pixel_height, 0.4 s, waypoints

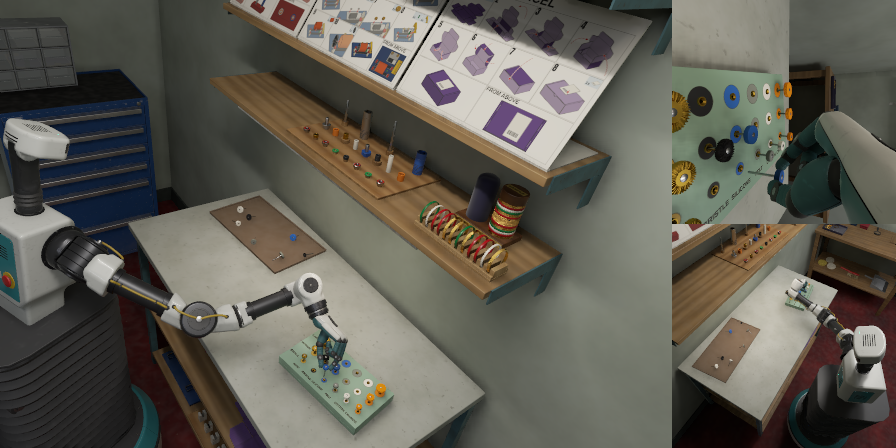R 118 1097 900, -15 76 -63, 97 -1 -24, 4, tips 15 32 124, 16 59 125, 7 44 70, -10 41 63, -21 40 56. Base. Camera 1189, 7 57 82, 99 -13 0

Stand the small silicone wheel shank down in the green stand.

R326365089499500500496t500503499i500497499m500500500r500500500l500500500 B500500500
